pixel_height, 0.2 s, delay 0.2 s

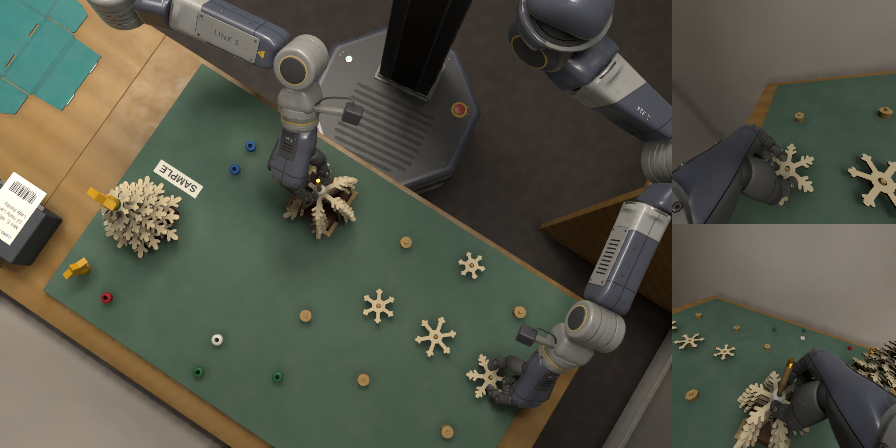R -34 1030 188, 33 91 -26, -54 -5 -84, 8, tips 17 29 124, 16 61 126, 6 44 69, -10 41 61, -21 40 55. L 287 1139 -145, -43 90 5, 14 1 99, 11, tips 16 -30 125, 15 -67 126, 7 -44 73, -10 -40 66, -22 -39 59. Base. Camera 1173, 0 99 12, 100 0 0

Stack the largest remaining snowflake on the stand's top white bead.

R317187142500500500505t500496500i499504500m500500500r500500500l500500500 L492376033500500500489t499494499i500506499m500500496r500500495l501500498 B500500500
